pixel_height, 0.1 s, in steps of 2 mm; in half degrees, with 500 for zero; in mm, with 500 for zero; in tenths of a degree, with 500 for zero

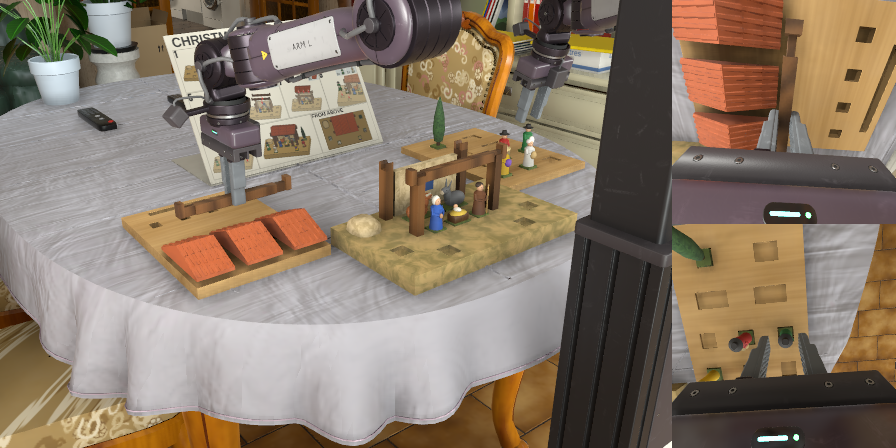R 380 388 1362, -15 97 21, 82 0 57, 35. L -168 407 1008, 0 100 0, -58 0 82, 13. Base. Camera 1252, -1 42 91, 100 2 0

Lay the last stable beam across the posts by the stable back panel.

R528113432 L263182431500500500487 B500500500
